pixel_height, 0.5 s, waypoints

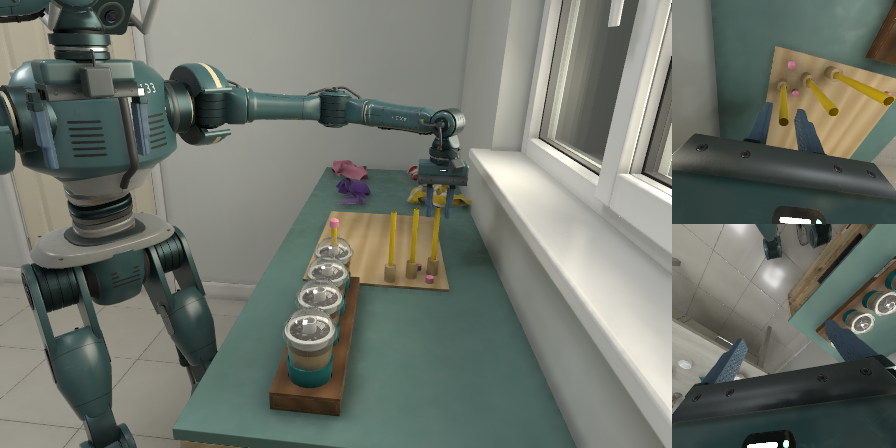R -325 139 625, 0 100 0, 70 0 72, 110. L 247 358 1023, -1 100 0, -99 -1 13, 32. Base. Camera 530, 1 36 93, 100 -1 0

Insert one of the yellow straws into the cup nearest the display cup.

L437211172500500500468 B500500500
